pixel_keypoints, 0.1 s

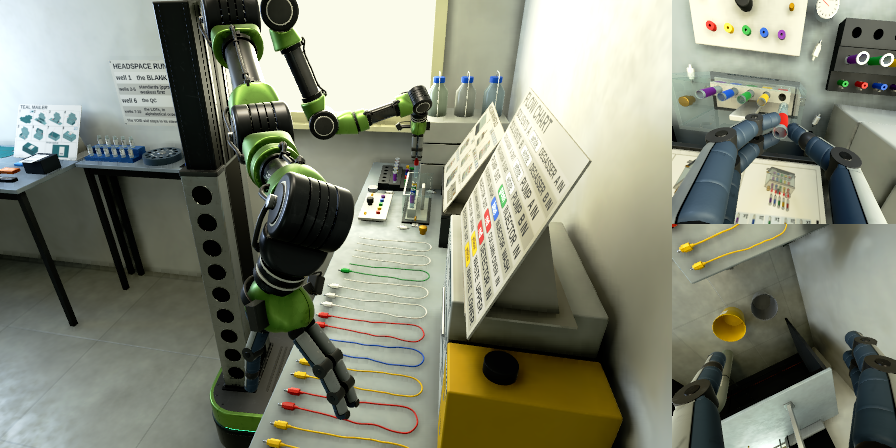R -51 207 541, 16 97 19, 85 -4 -53, 126, tips 0 -75 146, 12 74 147, -12 74 147. L 312 -263 1670, 3 90 44, 20 -44 88, 5, tips 0 11 146, 12 -12 147, -12 -11 147. Base. Camera 757, -3 -88 -47

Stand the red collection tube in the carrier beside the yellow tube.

R440611501415731501508760501 L580366509578409506578411512t500494498i500505498m500505498 B500500500
